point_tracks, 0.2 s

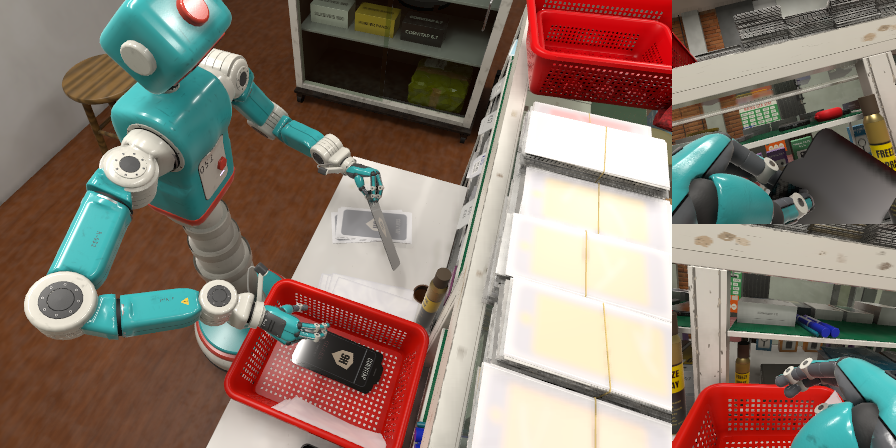R -38 160 706, 68 4 73, 63 48 -62, 47, tips 10 3 82, 16 60 83, 4 60 82, -7 27 44, -14 26 40. L 83 -54 901, 31 95 -3, -81 28 52, 0, tips 10 -25 82, 13 -32 82, 3 -32 82, -8 -29 80, -17 -30 72. Camera 876, 0 -58 -82
0: (254.6, 326.9, 0.619)
1: (301.3, 305.1, 0.727)
2: (324.7, 329.4, 0.685)
3: (0.010, 0.003, 0.082)
4: (0.016, 0.060, 0.083)
5: (0.004, 0.060, 0.082)
6: (-0.007, 0.027, 0.044)
7: (-0.014, 0.026, 0.040)
10: (355.9, 146.0, 0.905)
11: (369.1, 199.5, 0.906)
12: (377.0, 196.6, 0.896)
13: (0.010, -0.025, 0.082)
14: (0.013, -0.032, 0.082)
15: (0.003, -0.032, 0.082)
16: (-0.008, -0.029, 0.080)
17: (-0.017, -0.030, 0.072)

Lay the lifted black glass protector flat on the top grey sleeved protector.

0: (247.6, 332.0, 0.613)
1: (296.9, 311.1, 0.720)
2: (319.1, 337.0, 0.678)
3: (0.010, 0.002, 0.082)
6: (-0.007, 0.026, 0.043)
10: (352.9, 144.3, 0.896)
11: (370.3, 196.6, 0.916)
12: (378.0, 193.8, 0.905)
13: (0.011, -0.040, 0.075)
14: (0.013, -0.024, 0.079)
15: (0.003, -0.030, 0.081)
16: (-0.007, -0.026, 0.079)
17: (-0.017, -0.030, 0.073)
